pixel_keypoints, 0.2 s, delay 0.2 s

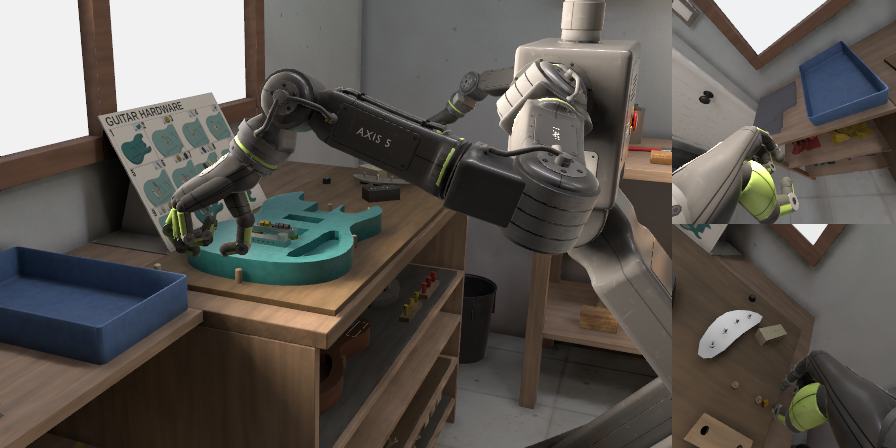R 262 -187 2071, -2 96 29, -93 -12 35, 7, tips 15 31 124, 15 63 126, 6 43 74, -10 40 66, -21 39 60. L -153 43 914, -1 96 29, 100 2 -1, 11, tips 17 -28 106, 17 -65 108, 7 -44 74, -10 -40 66, -21 -39 59. Base. Camera 496, 1 -96 -29

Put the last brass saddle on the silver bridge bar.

R596348504599412506587412502t500500500i500500499m500500499r500500499l500500499 L371407500387551500361551500t500500500i500500500m500500500l499500500 B500500500
